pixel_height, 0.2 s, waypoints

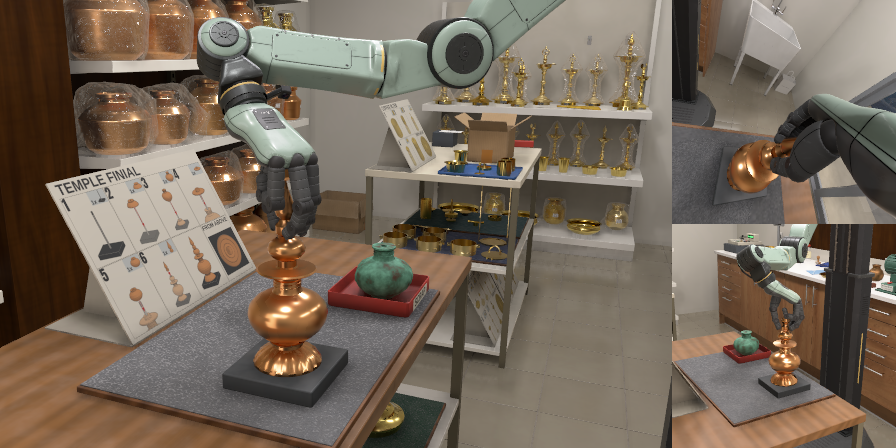R -67 228 853, 0 100 0, 64 0 -77, 24, tips 20 31 149, 31 73 150, 9 75 150, -13 48 79. Camera 476, 0 26 97, 100 -1 0

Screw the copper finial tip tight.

R286221248500501500483t500508499i499498498m499494498r500500497
